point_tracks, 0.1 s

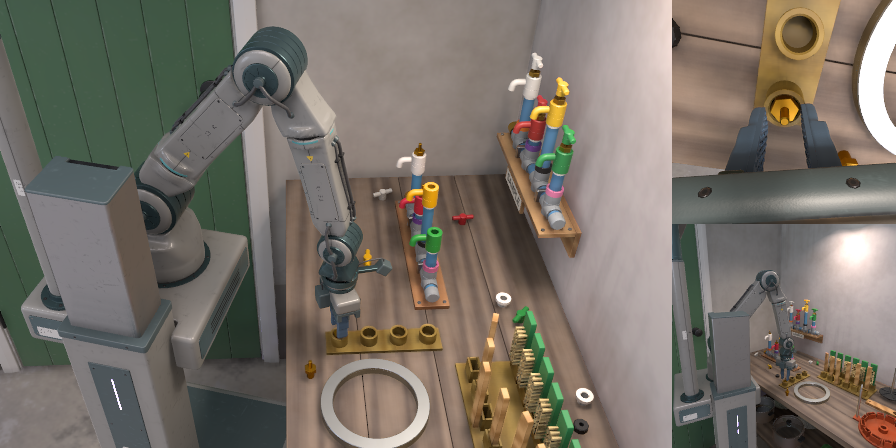R 6 203 1439, 0 76 65, 32 62 -72, 26. Base. Camera 1898, 1 -76 -64
0: (338.6, 281.9, 1.362)
1: (334.5, 316.2, 1.456)
2: (341.9, 332.7, 1.423)
base: (0.000, 0.000, 0.000)

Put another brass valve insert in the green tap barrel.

0: (338.7, 283.9, 1.365)
1: (334.7, 318.0, 1.459)
2: (342.1, 334.6, 1.426)
